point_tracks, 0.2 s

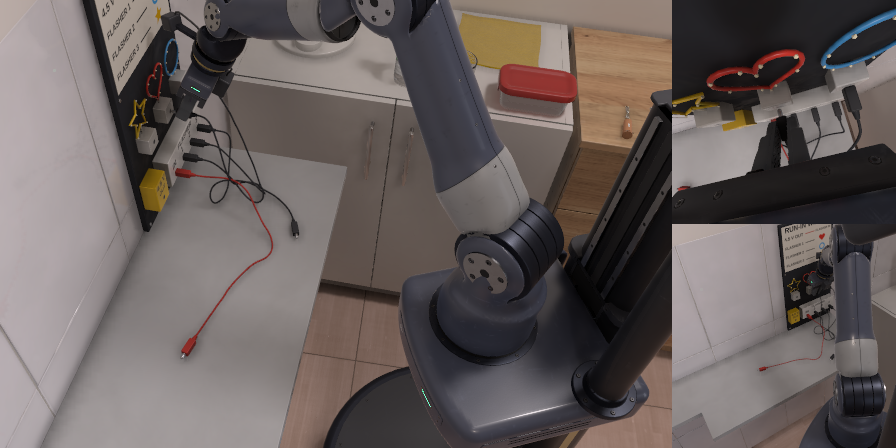R -260 -198 1195, -47 51 72, 18 -74 65, 11. Base. Camera 990, 4 -65 -76
0: (208.3, 61.2, 1.109)
1: (181.6, 114.2, 1.185)
2: (187.3, 102.9, 1.205)
base: (0.000, 0.000, 0.000)

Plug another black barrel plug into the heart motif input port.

0: (205.6, 61.0, 1.110)
1: (180.1, 111.9, 1.190)
2: (183.9, 104.6, 1.203)
